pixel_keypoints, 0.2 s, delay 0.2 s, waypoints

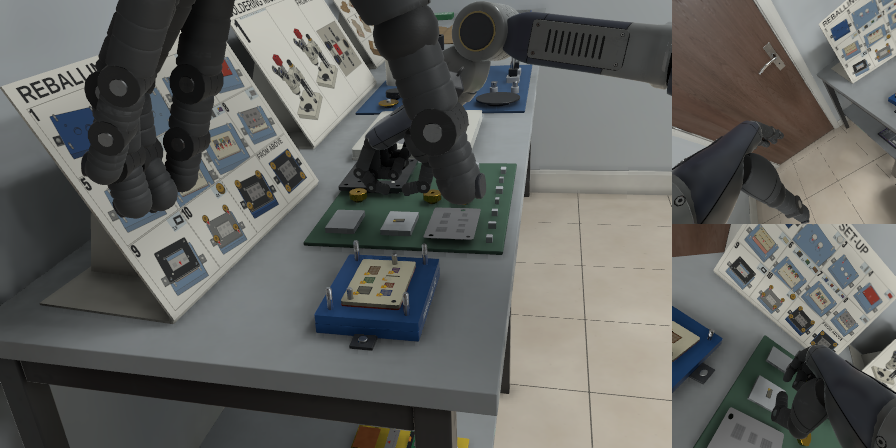R 80 -36 897, 8 90 42, -95 -7 32, 7, tips 18 31 106, 18 62 107, 6 44 75, -10 40 66, -22 39 59. L -12 -21 262, 10 91 41, 95 3 -30, 96, tips 15 12 123, 21 -106 124, 4 -106 125, -13 -107 122, -28 -104 102. Base. Camera 390, -9 -91 -41

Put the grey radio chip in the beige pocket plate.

R557347509571478508549477509t500499500i500500500m500500500r500500500l500500500 L424062496618423497336418497 B501500500
